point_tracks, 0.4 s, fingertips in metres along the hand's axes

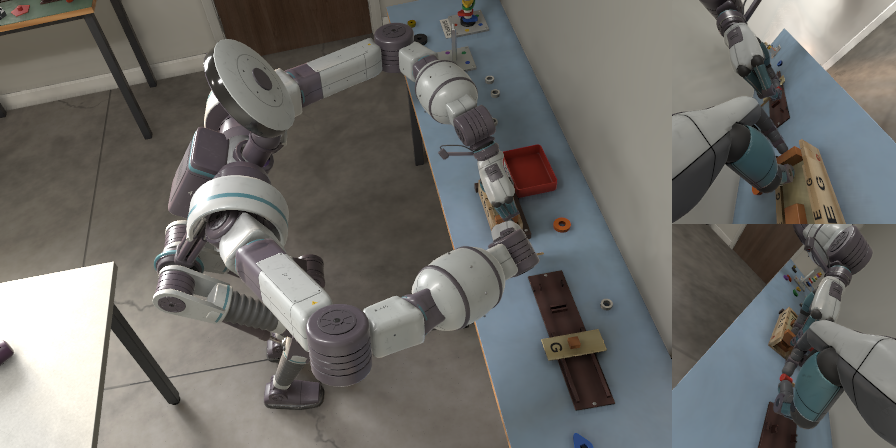R 435 88 1716, 40 52 76, -6 -81 58, 0, tips 24 42 133, 27 71 135, 9 55 79. L 441 -24 1827, 41 62 67, -21 -65 73, 9, tips 21 -37 153, 23 -78 155, 9 -55 82. Base. Camera 1510, -16 -63 -76
0: (502.5, 234.2, 1.625)
1: (514.2, 262.5, 1.710)
2: (512.5, 255.5, 1.722)
3 thumb: (0.024, 0.042, 0.133)
4 index: (0.027, 0.071, 0.135)
5 middle: (0.009, 0.055, 0.079)
10: (493.1, 183.6, 1.746)
11: (502.8, 210.3, 1.838)
12: (507.1, 217.5, 1.817)
13 thumb: (0.021, -0.037, 0.153)
14 index: (0.023, -0.078, 0.155)
15 middle: (0.009, -0.055, 0.082)
base: (0.000, 0.000, 0.000)

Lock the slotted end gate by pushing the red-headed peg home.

0: (467.9, 227.4, 1.695)
1: (480.5, 254.8, 1.781)
2: (479.1, 248.2, 1.792)
3 thumb: (0.025, 0.046, 0.131)
4 index: (0.028, 0.066, 0.133)
5 middle: (0.009, 0.056, 0.079)
10: (493.2, 183.8, 1.747)
11: (502.6, 209.8, 1.840)
12: (507.6, 218.3, 1.816)
13 thumb: (0.022, -0.033, 0.153)
14 index: (0.023, -0.079, 0.155)
